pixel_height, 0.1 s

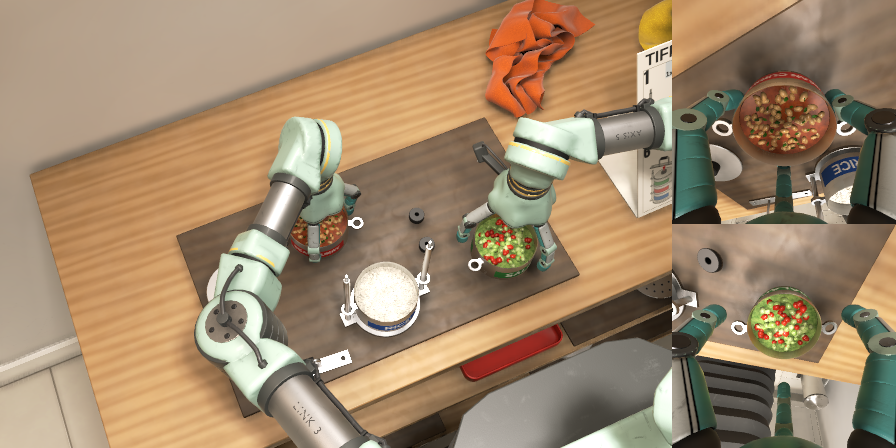R 239 1109 519, 0 100 -1, 99 0 13, 129, tips 0 -73 147, 63 36 147, -63 36 146. L -60 1161 558, 0 100 0, 89 0 46, 94, tips 0 55 147, 47 -27 147, -48 -28 147. Base. Camera 1205, -2 90 43, 100 3 0

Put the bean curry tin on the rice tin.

R509228096500500500501t500499500i500500500m500500500 L316220053500499500485t500491500i487507499m513507499 B500500500
